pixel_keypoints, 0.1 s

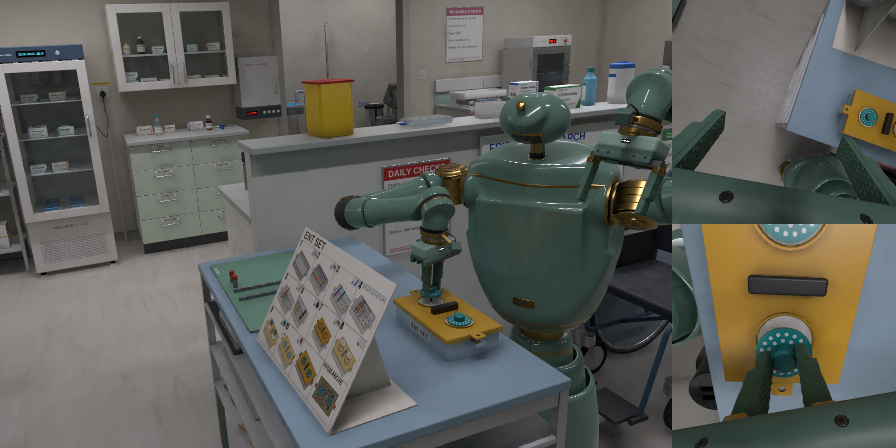R 236 153 1441, 0 94 34, -79 22 -58, 24. L 494 -41 1049, -35 94 6, -50 -24 83, 110. Base. Camera 679, -5 -96 -29

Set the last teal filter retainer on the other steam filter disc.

R596525500599589499589595502 L796371500 B500500500
